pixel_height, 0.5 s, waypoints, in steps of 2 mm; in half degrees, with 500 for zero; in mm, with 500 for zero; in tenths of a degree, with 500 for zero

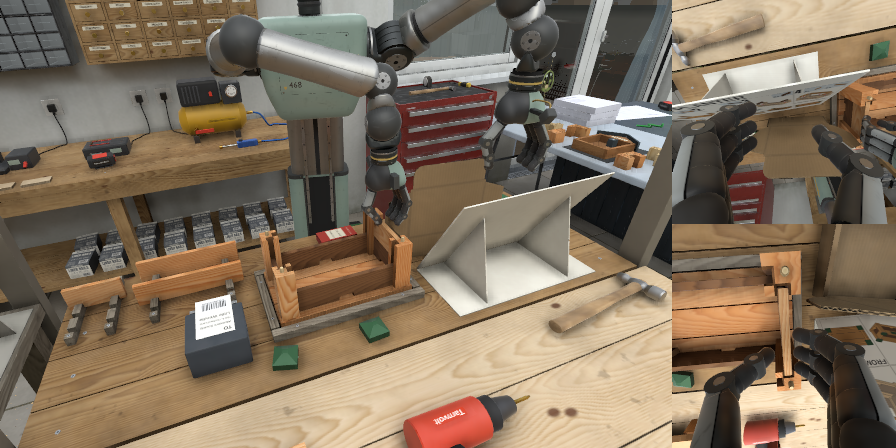R 103 457 792, 6 100 2, 93 -6 36, 21, tips 0 -20 145, 23 19 146, 0 19 146, -23 19 147. L 354 308 755, 0 100 0, -99 0 -10, 64, tips 0 42 145, 23 -40 147, 0 -40 147, -23 -40 147. Base. Camera 1498, -2 51 86, 100 4 0

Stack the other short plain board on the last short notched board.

R307216531499456502502t500498500i500501500m500501500r500501500 L507160595t500500500i500500500m500500500r500500500 B500500500
